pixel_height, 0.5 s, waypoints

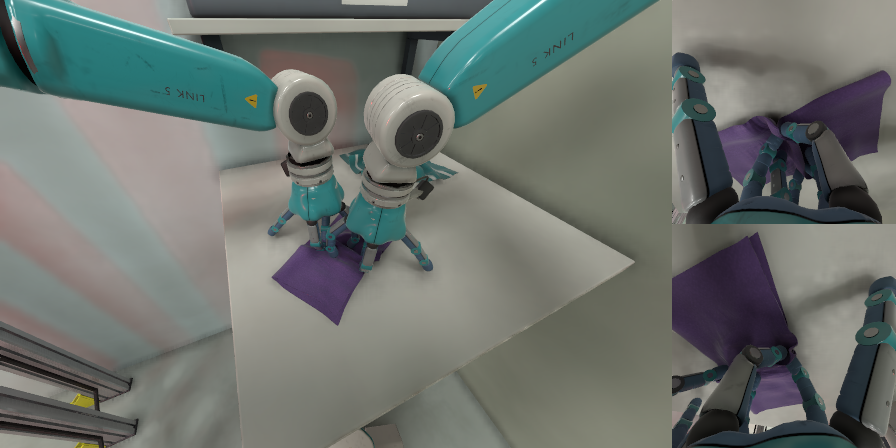R 47 284 232, -9 100 2, -19 1 -98, 2, tips 0 -5 122, 96 0 109, 0 10 122, -50 0 123. L -20 284 274, 9 100 -1, 19 -1 98, 1, tips 0 4 121, 96 0 109, 0 -10 122, -46 0 124. Base. Head -6 42. Camera 297, 0 67 74, 100 0 0

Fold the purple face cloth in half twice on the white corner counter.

R368239055500501500498t500506497i500500500m500489495r499500500 L322220055500501500499t500495497i500500500m500510495r500500500 B500500500
